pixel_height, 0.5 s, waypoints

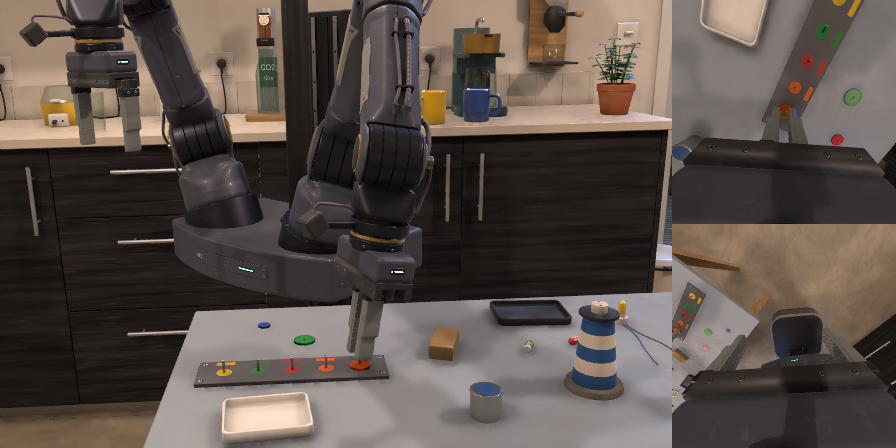R -323 121 972, 0 100 0, -74 0 67, 110. L 21 342 749, -16 98 -7, -39 0 92, 11. Camera 374, -1 25 97, 100 2 0

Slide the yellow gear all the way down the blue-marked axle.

R108138253500500500500 L359347029501500498489
